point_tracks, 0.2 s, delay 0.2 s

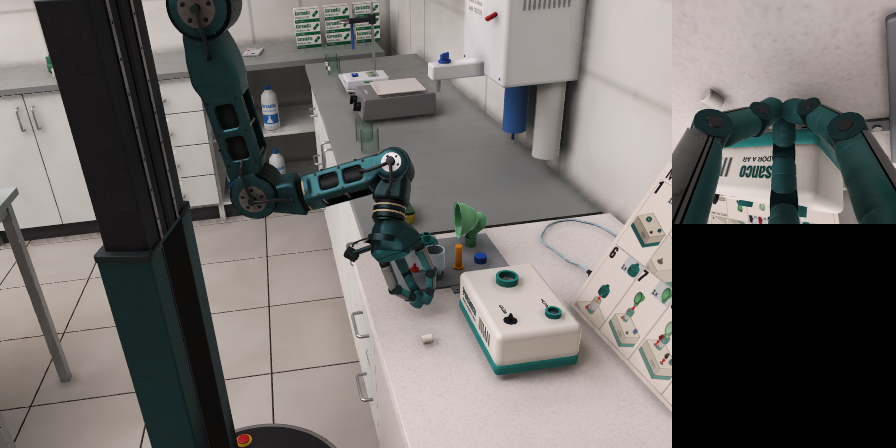R 154 135 1115, 42 89 16, 72 -44 53, 0, tips 0 -9 153, 6 3 154, -8 4 154. Base. Camera 682, -7 -89 -46
0: (392.4, 238.6, 1.095)
1: (415.4, 299.2, 1.110)
2: (422.5, 293.8, 1.120)
3: (0.000, -0.009, 0.153)
4: (0.006, 0.003, 0.154)
5: (-0.008, 0.004, 0.154)
base: (0.000, 0.000, 0.000)

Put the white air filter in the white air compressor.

0: (389.9, 239.3, 1.087)
1: (414.0, 299.8, 1.104)
2: (422.9, 292.8, 1.115)
3: (0.000, -0.014, 0.152)
4: (0.011, 0.006, 0.152)
5: (-0.011, 0.006, 0.152)
